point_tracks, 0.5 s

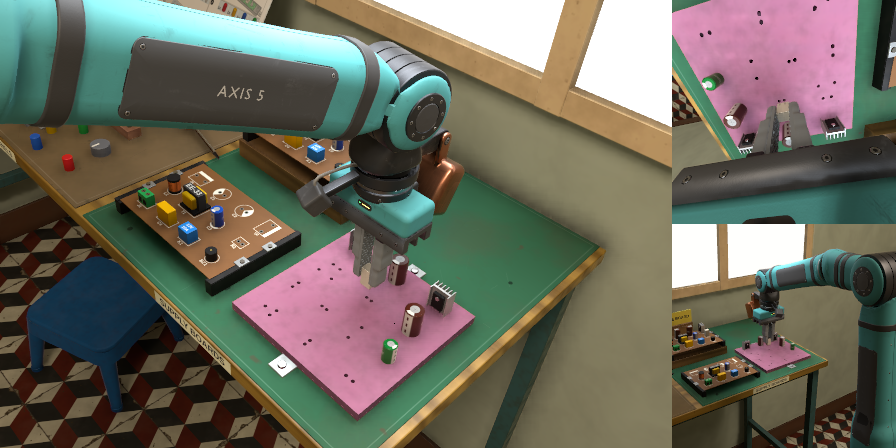R 39 53 749, -7 77 63, -70 -49 51, 14. Camera 561, 7 -77 -63
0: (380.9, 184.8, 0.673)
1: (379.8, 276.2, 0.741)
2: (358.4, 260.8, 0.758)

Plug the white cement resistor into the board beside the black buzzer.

0: (305.1, 147.4, 0.691)
1: (306.7, 237.1, 0.762)
2: (295.2, 228.7, 0.772)
